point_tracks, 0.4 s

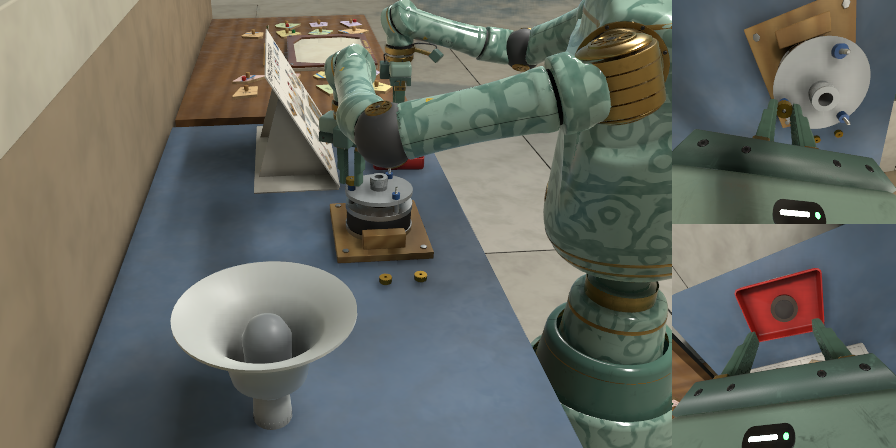R 147 -273 1686, 1 88 48, -1 48 -88, 75. L 29 -88 1351, 2 88 48, 90 19 -39, 19. Base. Camera 688, -1 -88 -47
0: (398.6, 58.0, 1.628)
1: (395.8, 101.4, 1.727)
2: (398.5, 115.0, 1.644)
10: (349.9, 116.8, 1.294)
11: (359.9, 178.4, 1.344)
12: (341.1, 175.0, 1.359)
base: (0.000, 0.000, 0.000)

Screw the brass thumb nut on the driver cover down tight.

0: (398.7, 58.1, 1.628)
1: (395.8, 101.4, 1.727)
2: (398.4, 115.0, 1.644)
10: (350.2, 116.5, 1.294)
11: (355.6, 177.4, 1.347)
12: (345.9, 175.6, 1.355)
